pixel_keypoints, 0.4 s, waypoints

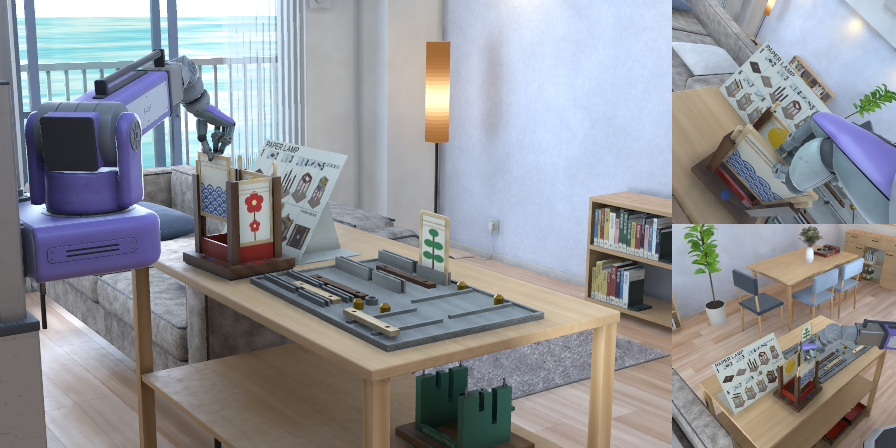R -292 -165 2385, 0 98 22, 65 -17 74, 3, tips 15 39 121, 23 59 122, 6 55 123, -8 29 65, -17 31 58. Base. Camera 1399, -1 -98 -21

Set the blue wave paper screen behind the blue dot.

R377355504376430506381429503t499505498i501499500m500496498r500500498l501500501 B500500500
